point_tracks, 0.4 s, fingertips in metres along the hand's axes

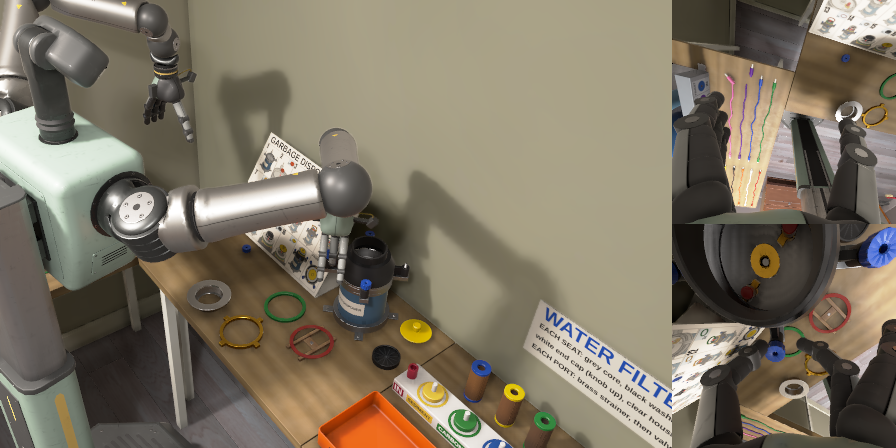R -6 74 1564, -8 79 61, -9 61 -79, 33, tips 0 -28 146, 23 102 129, 0 22 147, -23 103 129. L -440 -261 1707, -7 80 60, 76 43 -48, 126, tips 0 76 145, 23 -74 147, 0 -74 147, -23 -74 147. Base. Camera 1201, 7 -79 -60
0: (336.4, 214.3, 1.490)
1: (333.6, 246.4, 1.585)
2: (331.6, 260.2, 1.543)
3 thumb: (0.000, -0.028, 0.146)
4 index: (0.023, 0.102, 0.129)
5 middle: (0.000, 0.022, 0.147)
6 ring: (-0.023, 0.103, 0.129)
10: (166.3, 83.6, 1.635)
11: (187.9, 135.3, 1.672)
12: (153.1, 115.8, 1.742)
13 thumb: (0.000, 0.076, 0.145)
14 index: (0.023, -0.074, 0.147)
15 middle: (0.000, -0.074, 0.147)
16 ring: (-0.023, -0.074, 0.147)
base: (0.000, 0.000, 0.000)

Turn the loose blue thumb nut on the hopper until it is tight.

0: (338.1, 208.1, 1.511)
1: (334.9, 241.7, 1.601)
2: (333.4, 252.3, 1.568)
3 thumb: (0.000, -0.017, 0.143)
5 middle: (0.000, 0.023, 0.147)
6 ring: (-0.023, 0.102, 0.129)
10: (166.3, 83.6, 1.633)
11: (187.9, 135.4, 1.670)
12: (153.1, 115.8, 1.740)
